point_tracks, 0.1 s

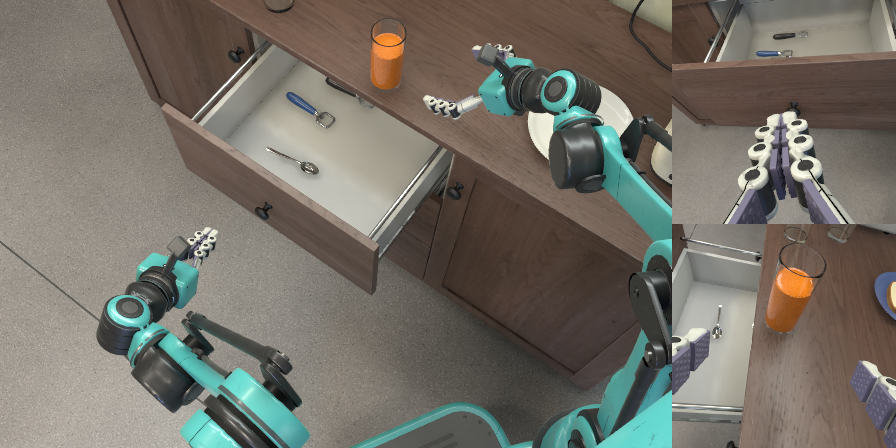R 197 -251 1266, -54 -27 80, 68 -70 23, 116. L -217 25 1254, 31 -46 83, 93 34 -16, 0. Camera 1465, -2 -41 -91
0: (501.3, 84.3, 1.171)
1: (424.5, 102.3, 1.251)
2: (475.9, 50.3, 1.282)
10: (171.3, 274.2, 1.155)
11: (212.0, 239.7, 1.253)
12: (201.4, 235.6, 1.256)

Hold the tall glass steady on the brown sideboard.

0: (471.4, 70.2, 1.206)
1: (398.1, 86.4, 1.286)
2: (451.0, 39.7, 1.320)
10: (177.1, 257.2, 1.195)
11: (216.6, 226.0, 1.294)
12: (206.3, 222.0, 1.297)
